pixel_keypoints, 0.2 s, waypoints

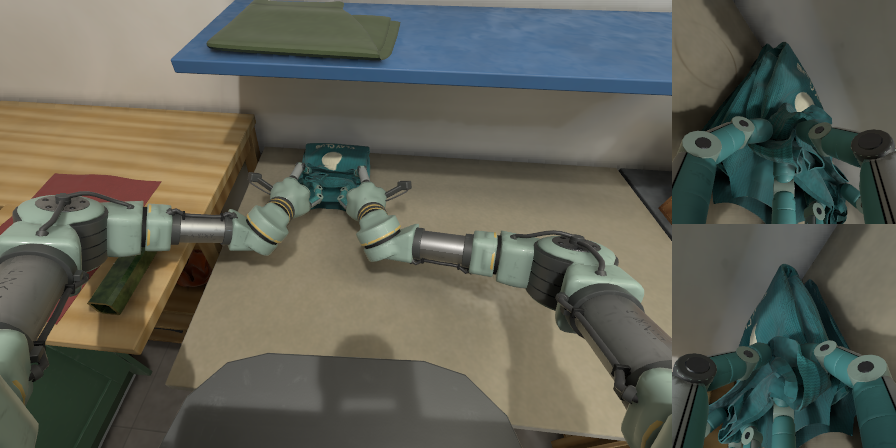R 52 -102 773, -14 -54 83, -2 84 54, 23, tips 0 -20 147, 16 10 146, -17 10 147. L -70 -109 778, 28 -51 81, 2 -84 -54, 23, tips 0 20 147, 17 -10 147, -16 -10 147. Base. Head 3 49. Camera 591, 0 -66 -75

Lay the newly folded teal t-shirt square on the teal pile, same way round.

R531474500521424498520452503t500497500i503502500m497502500 L451468499471421497471448502t500503500i503498500m496498500 B500500500
